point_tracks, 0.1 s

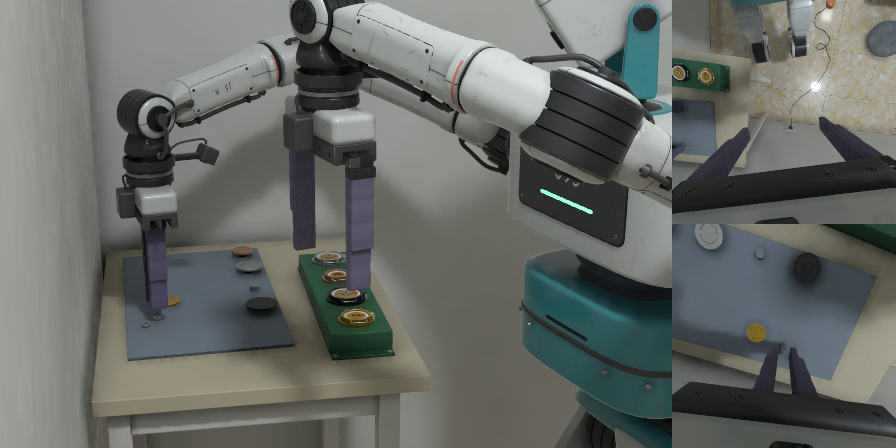R -250 101 1563, 0 95 31, 33 29 -90, 20. L -6 35 1198, 1 95 31, 42 28 -87, 128. Base. Camera 1414, -1 -95 -31
0: (151.0, 213.1, 1.526)
1: (153.1, 290.3, 1.581)
2: (158.4, 300.2, 1.545)
10: (327.9, 146.7, 1.161)
11: (359.3, 277.8, 1.134)
12: (301.8, 236.0, 1.262)
base: (0.000, 0.000, 0.000)

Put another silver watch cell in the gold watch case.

0: (151.3, 218.0, 1.528)
1: (153.4, 294.9, 1.583)
2: (158.7, 304.9, 1.547)
